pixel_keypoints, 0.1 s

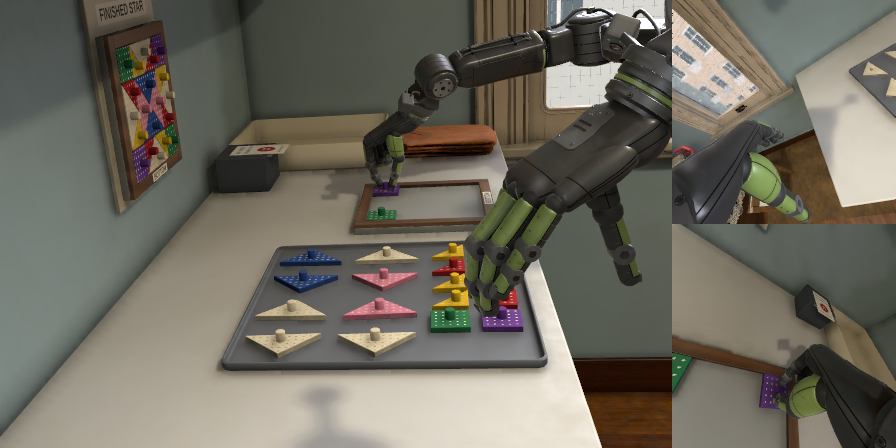R 95 -83 1499, 8 94 33, -89 -9 45, 3, tips 15 34 125, 16 59 126, 7 44 65, -10 42 58, -22 41 53. L 168 43 600, 8 94 33, 99 -11 8, 96, tips 15 12 123, 21 -106 124, 4 -106 125, -13 -107 122, -28 -104 102. Base. Camera 1223, -8 -94 -33

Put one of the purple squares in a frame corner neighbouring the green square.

R545343501556435499541434502t500493499i499508499m500500501r500500501l500500501 L718353501
